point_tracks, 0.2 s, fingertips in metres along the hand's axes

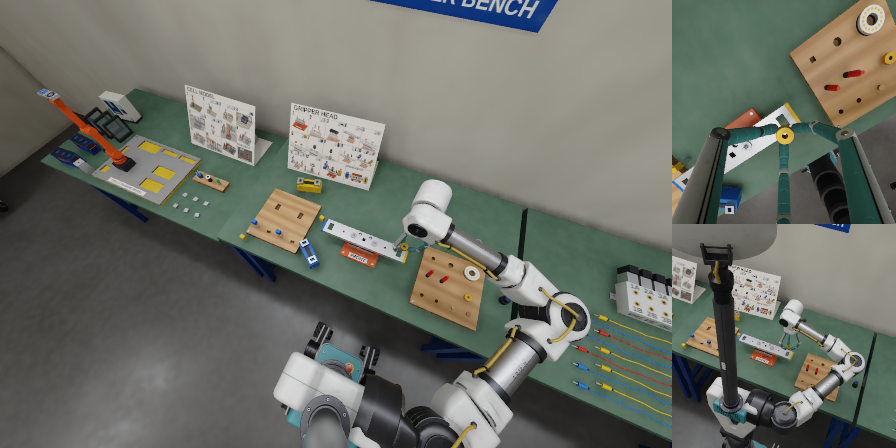R 238 77 869, 0 47 88, 2 88 -47, 23, tips 0 -16 199, 16 10 199, -16 9 199. Base. Camera 973, 0 -47 -88
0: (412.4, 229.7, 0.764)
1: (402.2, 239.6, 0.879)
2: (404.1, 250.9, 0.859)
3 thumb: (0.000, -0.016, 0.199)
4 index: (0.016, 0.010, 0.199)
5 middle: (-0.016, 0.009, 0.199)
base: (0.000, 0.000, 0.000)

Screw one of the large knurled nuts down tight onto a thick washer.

0: (398.5, 225.5, 0.776)
1: (389.3, 237.8, 0.888)
2: (392.3, 244.7, 0.875)
3 thumb: (0.000, -0.007, 0.197)
4 index: (0.001, 0.003, 0.194)
5 middle: (-0.003, 0.001, 0.194)
